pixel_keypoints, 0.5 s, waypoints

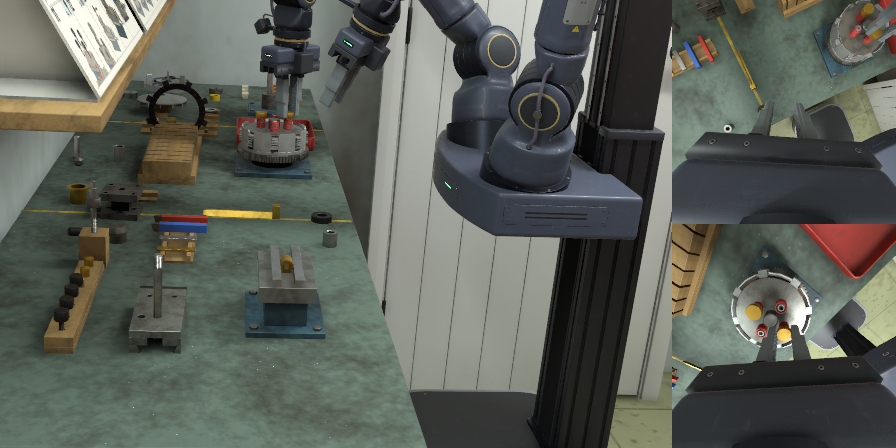R -90 -214 1802, -7 94 33, 68 -20 71, 19. L -5 -206 1550, -44 77 46, 42 -28 87, 30. Base. Camera 507, 7 -94 -33

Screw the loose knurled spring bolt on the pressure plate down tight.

R455235500447329509457330491 L530213500 B500500500
